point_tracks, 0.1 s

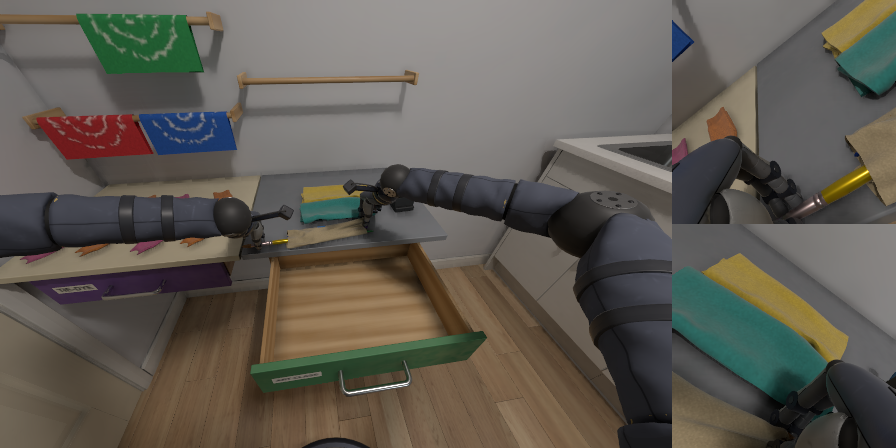R 89 -9 701, -8 78 62, -15 -62 77, 0, tips 15 38 125, 25 50 125, 6 47 125, -10 41 60, -21 40 54. L -216 51 627, -4 71 70, 27 69 -68, 5, tips 15 -36 125, 24 -56 126, 6 -56 126, -10 -43 56, -22 -42 51. Base. Head 0 39. Camera 1255, 0 -78 -63
0: (370.2, 186.3, 0.627)
1: (364.1, 222.1, 0.694)
2: (362.5, 218.1, 0.709)
3: (0.015, 0.038, 0.125)
4: (0.025, 0.050, 0.125)
5: (0.006, 0.047, 0.125)
6: (-0.010, 0.041, 0.060)
7: (-0.021, 0.040, 0.054)
10: (247.5, 209.1, 0.542)
11: (257.9, 244.7, 0.618)
12: (257.6, 238.1, 0.635)
13: (0.015, -0.036, 0.125)
14: (0.024, -0.056, 0.126)
15: (0.006, -0.056, 0.126)
16: (-0.010, -0.043, 0.056)
17: (-0.022, -0.042, 0.051)
base: (0.000, 0.000, 0.000)
head: (-0.001, 0.681)

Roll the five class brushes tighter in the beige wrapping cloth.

0: (370.2, 186.3, 0.627)
1: (364.1, 222.1, 0.694)
2: (362.5, 218.2, 0.709)
3: (0.015, 0.045, 0.124)
4: (0.023, 0.045, 0.124)
5: (0.006, 0.045, 0.124)
10: (249.7, 208.8, 0.543)
11: (260.2, 243.8, 0.621)
12: (259.9, 238.5, 0.635)
13: (0.017, -0.054, 0.120)
14: (0.022, -0.047, 0.123)
15: (0.006, -0.049, 0.123)
